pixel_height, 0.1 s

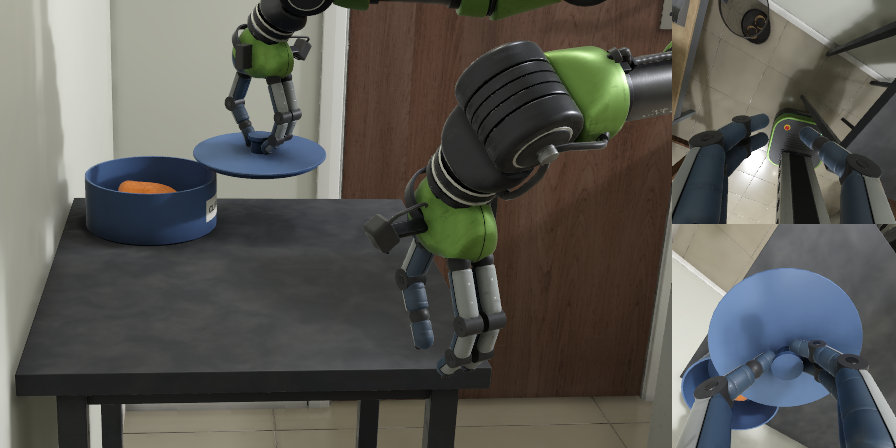R -85 400 1467, 0 100 1, 79 0 -61, 17, tips 0 -17 144, 12 14 144, -12 21 146. L 107 412 868, 0 100 0, -50 0 87, 33, tips 0 26 145, 12 -24 146, -12 -24 147. Base. Camera 523, 1 33 94, 100 -4 0

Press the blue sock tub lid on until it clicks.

R248134128500500500485t500517493i500489495m500480492 L441343112500500500501t500500501i500500500m500499500 B500500500
